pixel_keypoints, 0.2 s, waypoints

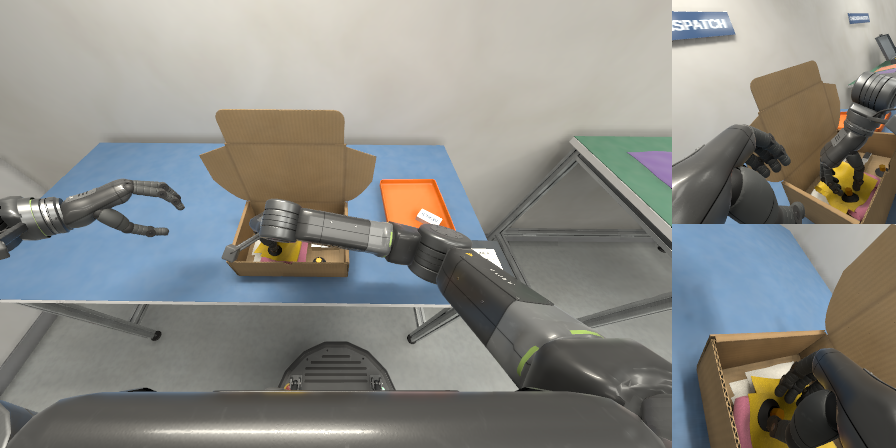R -180 55 610, 0 59 81, -65 -61 45, 22, tips 15 28 124, 21 65 125, 4 66 125, -13 66 122, -28 68 110. L -339 -13 455, 56 35 75, -47 88 -5, 44, tips 15 -17 124, 21 -76 125, 4 -76 125, -13 -76 122, -28 -78 110. Base. Head 0 52. Camera 1380, 0 -59 -81

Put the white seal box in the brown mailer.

R419476460437529463428511470t500494500i500506500m500505500r500505500l500505500 L251448499326507500340470499t500500500r501499499l500500500 B500500500
